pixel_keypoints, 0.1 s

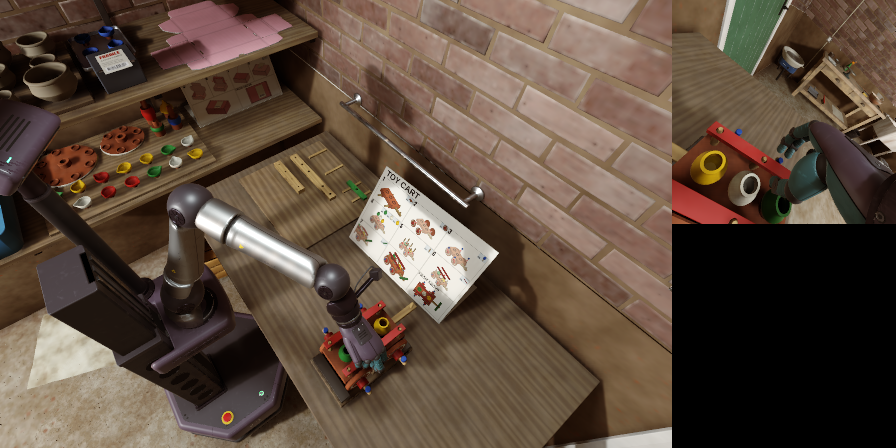R 77 309 846, 2 61 80, 61 62 -49, 34, tips 15 22 125, 24 72 125, 6 72 125, -10 41 64, -22 39 59. Base. Camera 1865, -1 -59 -81

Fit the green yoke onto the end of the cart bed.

R534646468524665469538687474t500500500i500501500m500501500r500500501l500500500 B500500500
